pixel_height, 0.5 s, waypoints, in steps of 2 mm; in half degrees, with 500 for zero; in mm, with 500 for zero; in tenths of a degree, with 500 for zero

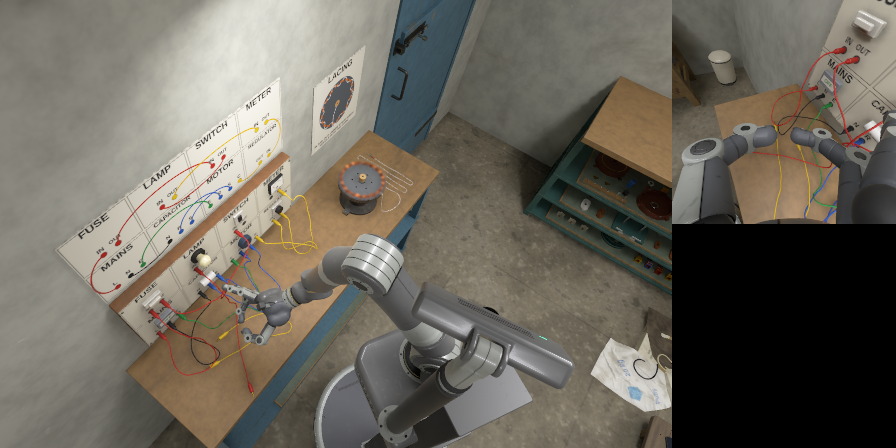R -187 1300 440, -79 55 -29, -40 -10 91, 16, tips 0 -21 158, 30 124 157, 0 18 160, -30 125 157. Base. Camera 2381, 6 85 53, 100 -7 0

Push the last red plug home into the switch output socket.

R243342525507432495501t500500500m500500500r500500500
